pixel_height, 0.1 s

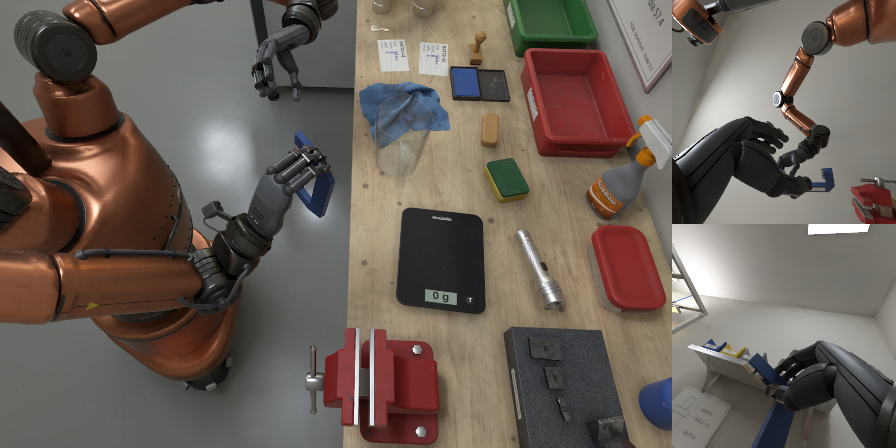R -32 474 369, 72 8 69, 15 -99 -4, 13, tips 14 27 104, 19 52 105, 3 53 105, -10 47 102. L -93 525 551, 13 49 -86, 68 59 44, 53, tips 13 -6 104, 17 -72 105, 3 -73 105, -10 -73 102. Camera 822, 0 87 50, 100 0 0

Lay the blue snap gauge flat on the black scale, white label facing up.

R303141358502481501487t503535480i497478490m501489495r500498499 L279090300492507490498t500500500i500501500m500501500r500500500
